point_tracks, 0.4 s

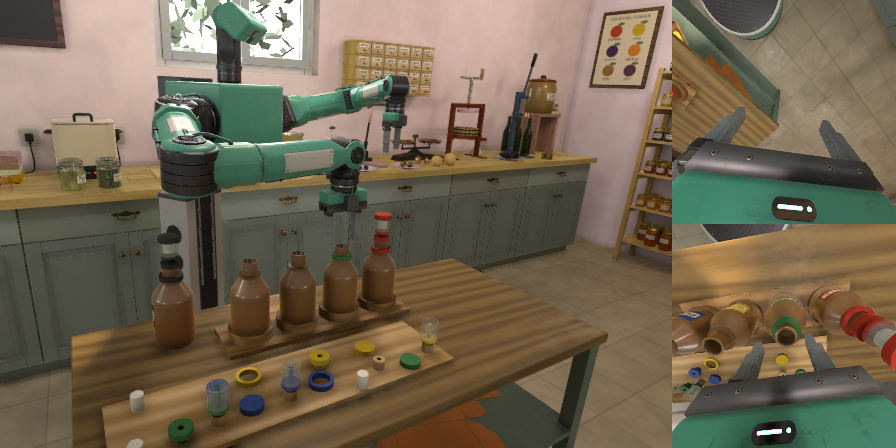R 14 33 1089, -4 95 30, 85 -13 52, 61. L 198 -275 1572, -4 95 30, 41 -25 87, 110. Base. Camera 578, 4 -95 -30
0: (342.9, 188.9, 1.053)
1: (326.7, 238.6, 1.068)
2: (354.2, 234.0, 1.110)
10: (393.1, 111.5, 1.536)
11: (395.6, 144.3, 1.629)
12: (384.6, 148.0, 1.515)
base: (0.000, 0.000, 0.000)

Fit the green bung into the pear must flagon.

0: (324.2, 187.6, 0.975)
1: (306.5, 240.9, 0.992)
2: (338.0, 236.5, 1.030)
10: (393.0, 111.4, 1.536)
11: (395.5, 144.2, 1.628)
12: (384.5, 147.9, 1.515)
